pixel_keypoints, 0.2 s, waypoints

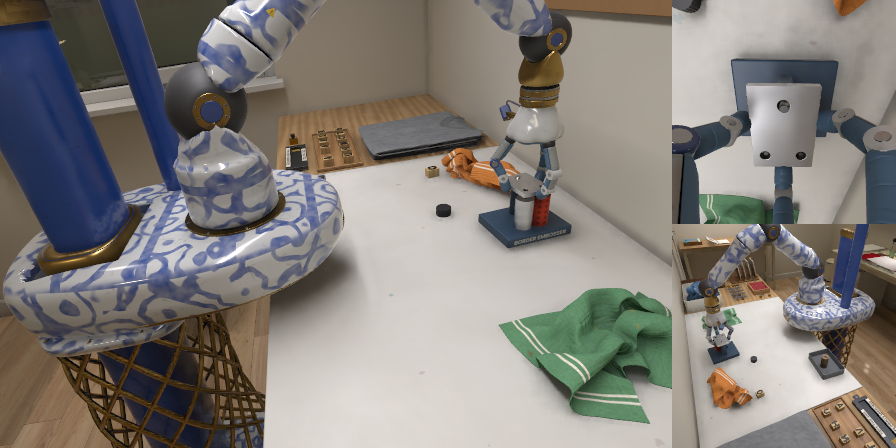R 357 -72 775, 13 87 48, 95 3 -31, 58, tips 0 -39 146, 34 18 146, -29 16 145. Base. Camera 463, -13 -86 -49

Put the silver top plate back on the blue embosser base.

R698349502673444499709444505t500512497i489489496m506495498
